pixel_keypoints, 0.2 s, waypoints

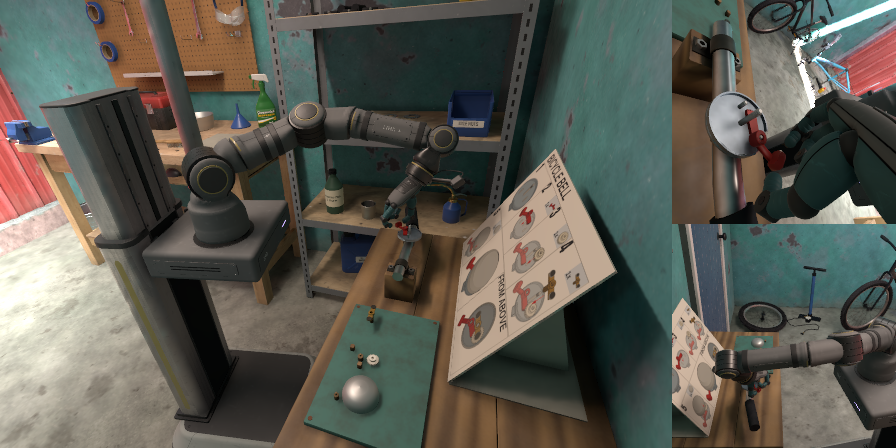R 145 4 808, -3 84 55, -89 23 -40, 18, tips 13 18 90, 14 61 92, 6 36 62. Base. Camera 506, -7 -86 -50

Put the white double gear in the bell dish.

R566422484567488487552496483t500500500i500500500m500500500 B500500500
